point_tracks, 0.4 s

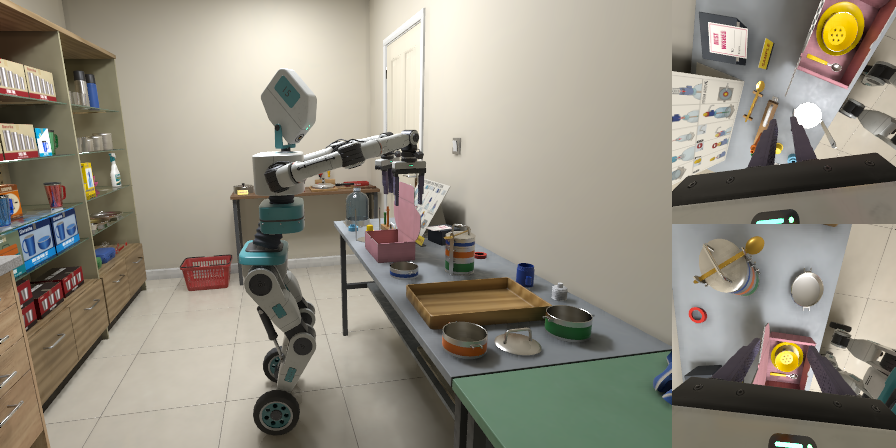R 297 -90 1689, 2 97 22, -99 6 -15, 88. L 263 -165 2062, 7 94 32, -77 26 -58, 24. Base. Camera 558, -3 -98 -22
0: (407.8, 171.7, 1.662)
1: (419.9, 200.4, 1.697)
2: (394.7, 201.7, 1.681)
10: (386.7, 166.3, 2.023)
11: (384.4, 190.9, 2.050)
12: (390.5, 189.1, 2.075)
base: (0.000, 0.000, 0.000)

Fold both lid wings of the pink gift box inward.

0: (417.8, 172.7, 1.677)
1: (425.9, 201.2, 1.708)
2: (409.3, 202.3, 1.697)
10: (395.7, 167.3, 1.953)
11: (390.4, 191.9, 1.992)
12: (399.1, 191.2, 2.001)
